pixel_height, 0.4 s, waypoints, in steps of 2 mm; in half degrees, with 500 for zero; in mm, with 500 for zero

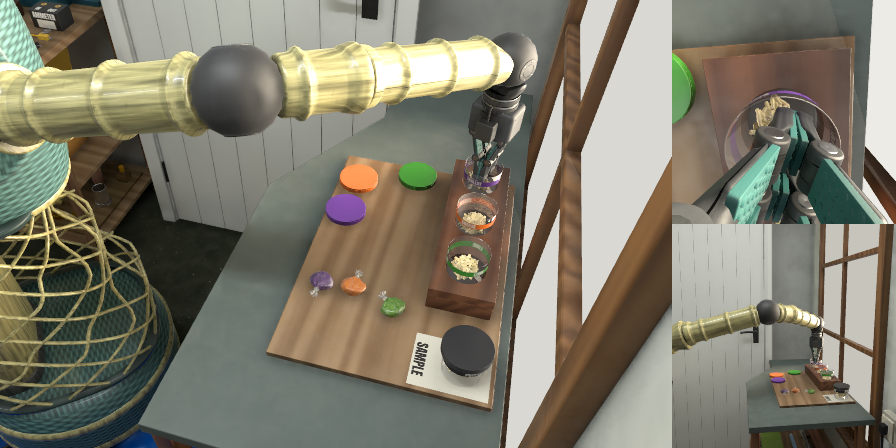R 289 730 869, 1 100 0, 80 0 -60, 0. Camera 1631, 0 71 70, 100 -1 0

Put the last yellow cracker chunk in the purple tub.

R485156463500500500500
